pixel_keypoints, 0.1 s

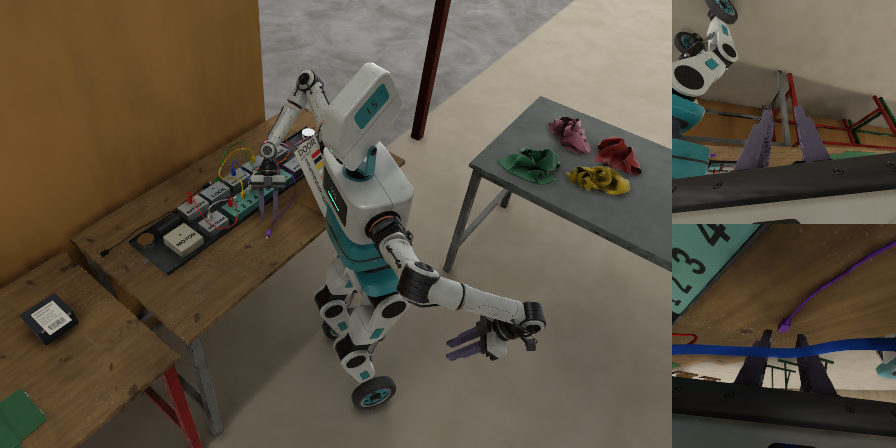R -259 -21 2018, 0 100 2, 100 0 6, 35. L 322 349 1453, -61 47 64, -18 70 -69, 31. Base. Camera 1496, 5 -69 -72

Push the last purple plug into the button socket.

R433449500425495500439495499 B500500500
